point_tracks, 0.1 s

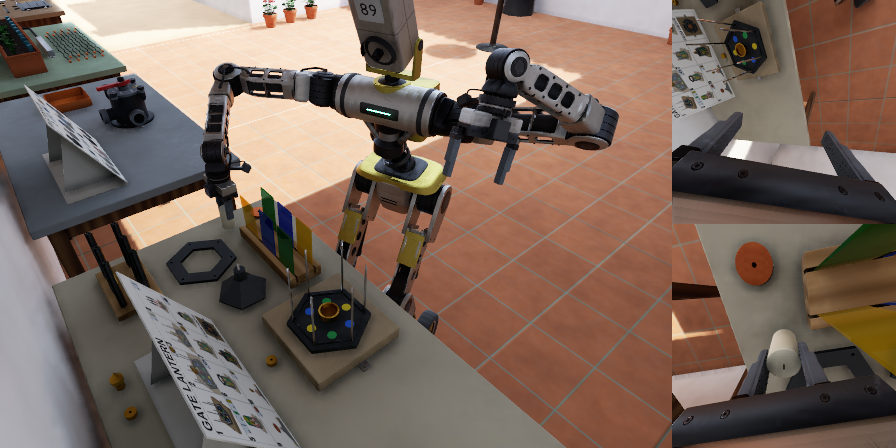R -337 -37 1351, 1 79 62, 65 46 -60, 39. L 277 -100 885, -20 93 31, 95 10 29, 110. Base. Camera 873, -1 -79 -62
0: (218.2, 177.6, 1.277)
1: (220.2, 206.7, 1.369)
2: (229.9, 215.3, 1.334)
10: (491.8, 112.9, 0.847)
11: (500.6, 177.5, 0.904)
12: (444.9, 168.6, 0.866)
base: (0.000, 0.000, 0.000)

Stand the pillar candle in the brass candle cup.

0: (216.4, 164.3, 1.244)
1: (219.3, 195.8, 1.333)
2: (227.8, 202.7, 1.304)
10: (491.9, 112.8, 0.847)
11: (500.7, 177.4, 0.904)
12: (445.0, 168.6, 0.866)
